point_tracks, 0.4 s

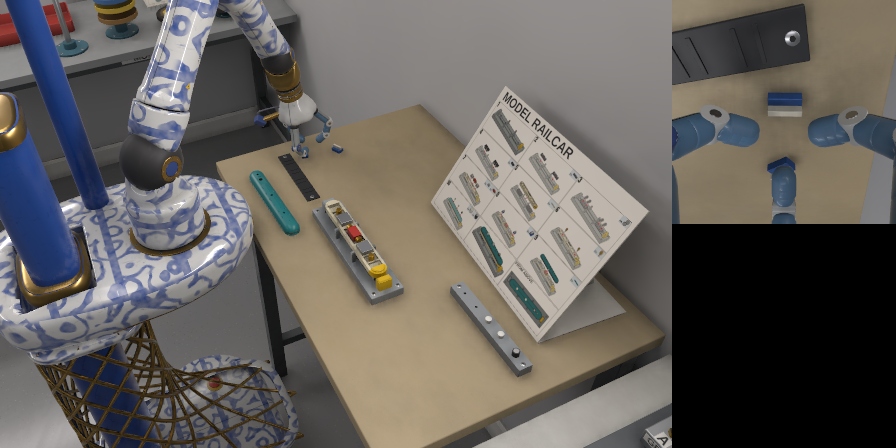R -65 -193 1589, 25 68 69, 26 -73 63, 37, tips 0 -27 133, 23 13 133, -23 13 133. Base. Camera 950, -3 -74 -67
0: (294.2, 104.7, 1.506)
1: (305.2, 151.9, 1.571)
2: (311.9, 136.7, 1.607)
3: (0.000, -0.027, 0.133)
4: (0.023, 0.013, 0.133)
5: (-0.023, 0.013, 0.133)
base: (0.000, 0.000, 0.000)

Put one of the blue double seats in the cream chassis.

0: (294.2, 108.8, 1.514)
1: (305.0, 155.6, 1.579)
2: (311.9, 140.4, 1.615)
4: (0.022, 0.013, 0.133)
5: (-0.022, 0.013, 0.133)
